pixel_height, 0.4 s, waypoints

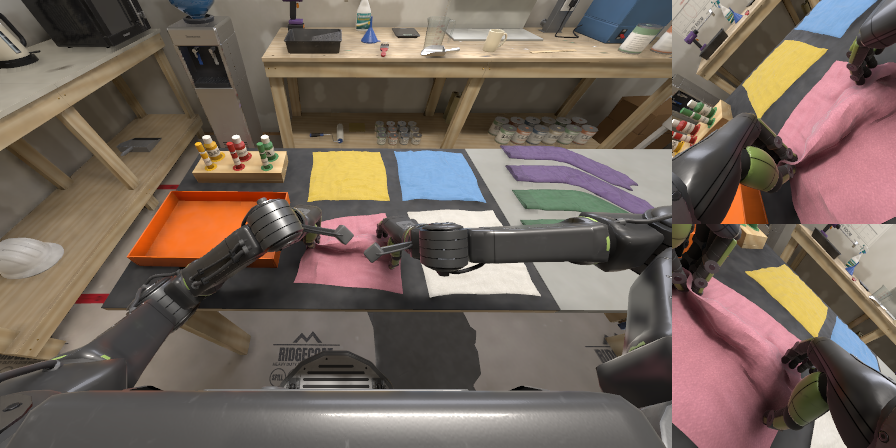R 126 480 295, -2 100 5, -17 -6 98, 72, tips 15 4 125, 21 91 125, 4 91 125, -12 91 122, -28 91 109. L -56 460 309, 1 100 2, -18 2 -98, 0, tips 15 -35 124, 24 -45 124, 4 -45 125, -12 -47 122, -27 -49 109. Base. Head 0 52. Camera 497, 0 79 61, 100 0 0

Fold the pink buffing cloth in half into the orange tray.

R386244024498499500497t500503500i500501500m500500500r500500500l500501499 L312239036500500500501t502481493i495509496m501505497r500500500l500500500 B500500500 E500500
